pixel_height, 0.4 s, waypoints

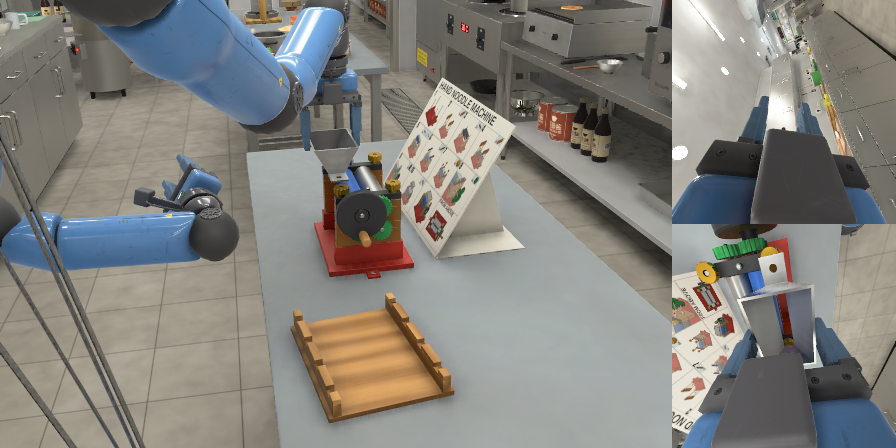R -22 382 1177, 0 100 0, -99 0 -16, 79. L -288 409 1098, -41 -10 91, -55 82 -17, 42. Base. Camera 600, -2 42 91, 100 4 0

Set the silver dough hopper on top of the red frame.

R350139217500501500495 L178173191 B500500500
